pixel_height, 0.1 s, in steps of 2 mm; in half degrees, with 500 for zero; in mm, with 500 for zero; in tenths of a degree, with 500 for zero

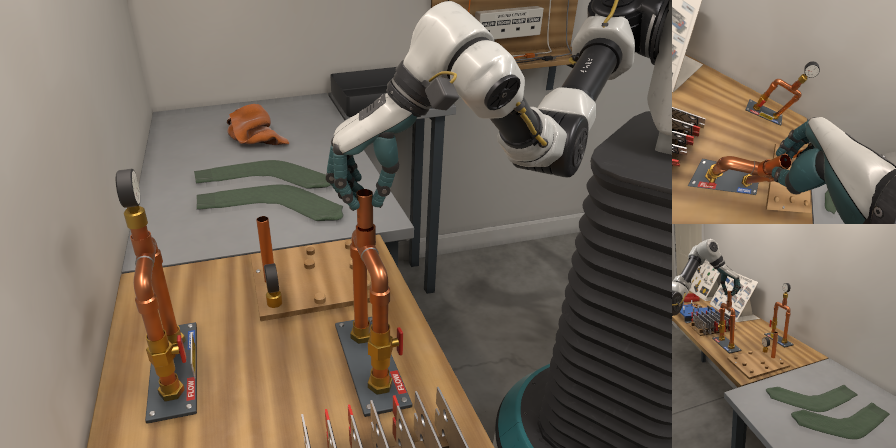R 22 357 657, 1 100 1, -100 1 6, 15, tips 15 31 125, 21 60 126, 4 61 125, -13 55 122, -28 57 110. Base. Camera 1447, -2 52 86, 100 4 0

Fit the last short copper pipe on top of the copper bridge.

R364202542500500500485t501510497i499491497m500497499r500500500l500500500 B500500500
